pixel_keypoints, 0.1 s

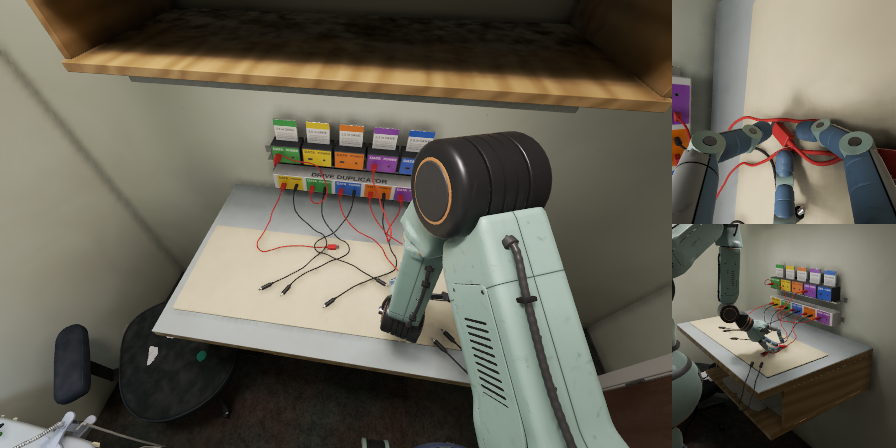R 215 157 788, 33 -13 94, -44 86 27, 26, tips 0 -22 147, 18 11 147, -17 11 147. Base. Head 8 50. Camera 1555, 0 -64 -77

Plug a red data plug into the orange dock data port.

R571605502578570500569593503i500500500m500500500
